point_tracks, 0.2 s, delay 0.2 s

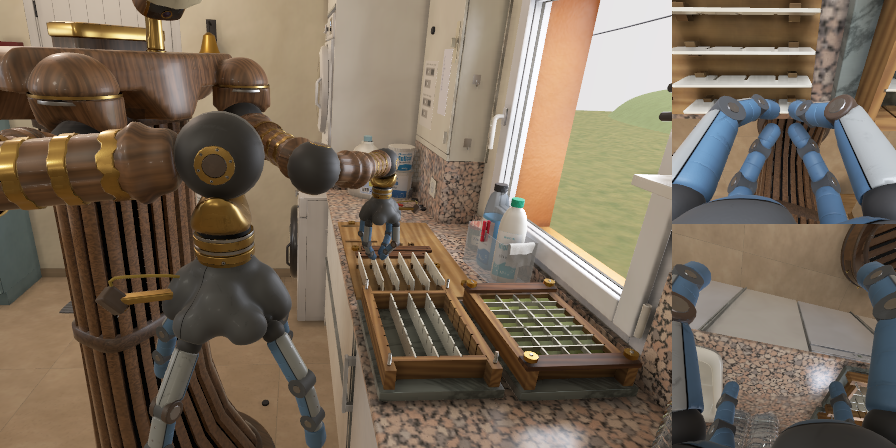R -120 200 515, -4 93 35, 45 -30 84, 195, tips 0 -110 179, 109 0 179, 0 109 179, -109 0 179. L 127 88 1371, -4 94 34, 77 25 -59, 22, tips 0 21 179, 20 0 179, 0 -21 179, -20 0 179. Base. Camera 697, 4 -93 -35
0: (227.1, 305.8, 0.472)
1: (158.7, 466.1, 0.424)
2: (282.9, 346.3, 0.605)
3: (0.000, -0.110, 0.179)
4: (0.109, 0.000, 0.179)
5: (0.000, 0.109, 0.179)
6: (-0.109, 0.000, 0.179)
10: (379.1, 214.7, 1.331)
11: (381.8, 253.4, 1.359)
12: (370.7, 249.5, 1.384)
13: (0.000, 0.021, 0.179)
14: (0.020, 0.000, 0.179)
15: (0.000, -0.021, 0.179)
16: (-0.020, 0.000, 0.179)
base: (0.000, 0.000, 0.000)

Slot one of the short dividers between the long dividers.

0: (227.0, 305.9, 0.473)
1: (158.5, 466.2, 0.424)
2: (282.7, 346.5, 0.605)
10: (376.0, 209.7, 1.363)
11: (378.5, 247.4, 1.393)
12: (367.8, 243.7, 1.417)
14: (0.021, 0.000, 0.179)
